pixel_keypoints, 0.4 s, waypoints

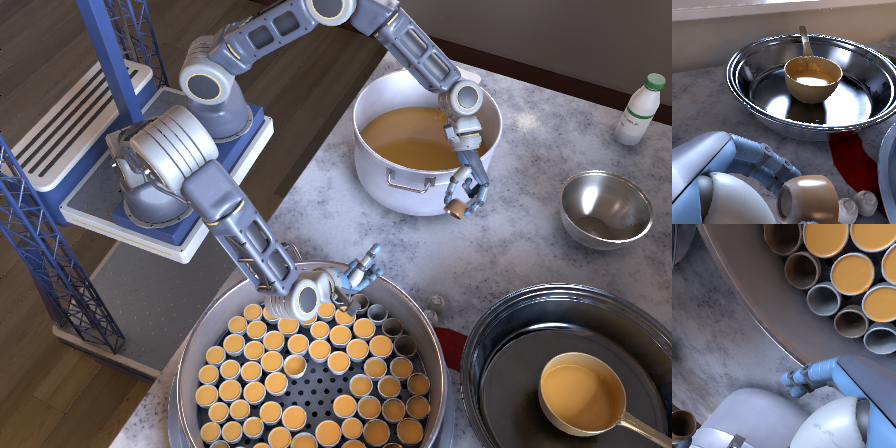R 77 70 1208, 73 -62 29, 6 48 88, 81, tips 13 -11 103, 20 89 104, 5 90 105, -9 34 56. L 252 -39 1288, -47 85 24, -87 -49 5, 27, tips 13 -18 104, 20 -59 106, 5 -57 106, -9 -36 47. Camera 1973, -1 -60 -80

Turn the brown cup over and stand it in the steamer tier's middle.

R533569520583503524571530525t500500500i500500500m500500500r500500500 L651378514612447498626458500t501490498i499506499m500504499r500500500
